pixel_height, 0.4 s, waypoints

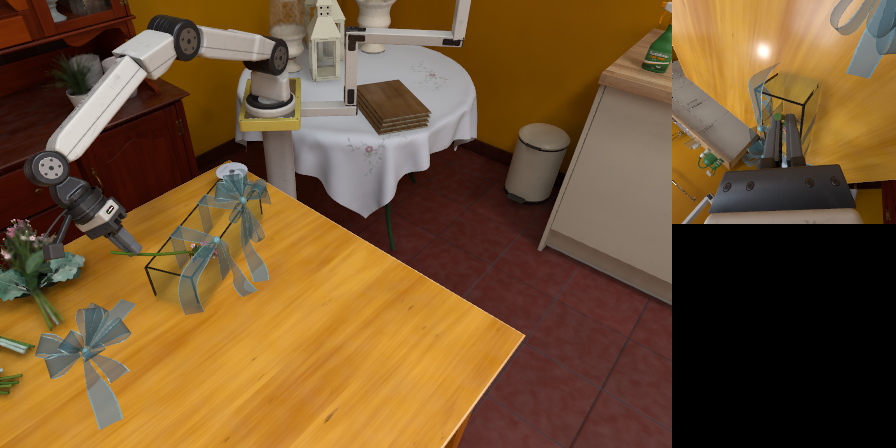R -368 599 625, 51 86 -7, -85 51 15, 4. Camera 761, 0 65 76, 100 0 0

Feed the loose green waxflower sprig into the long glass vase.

R156250128525488497496
